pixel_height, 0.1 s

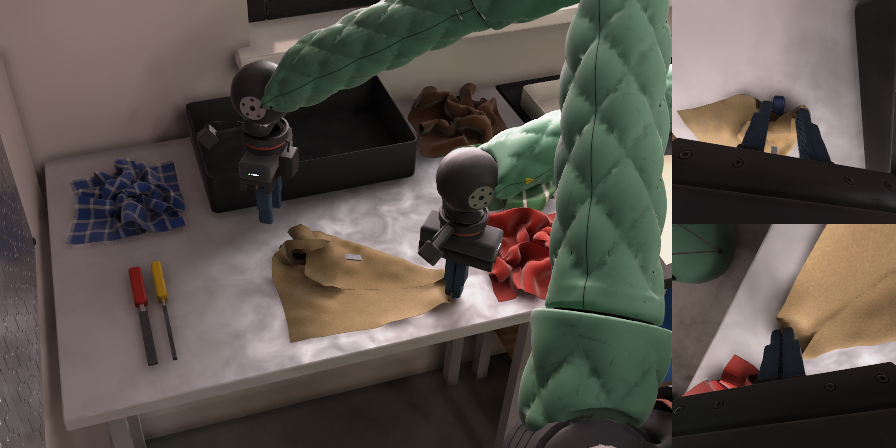R 180 925 914, 0 100 0, -91 0 42, 2. L -102 852 1014, 0 100 -1, 26 1 97, 30. Camera 943, 0 66 75, 100 0 0

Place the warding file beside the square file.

R453286017500500500499 L269212082501497500500
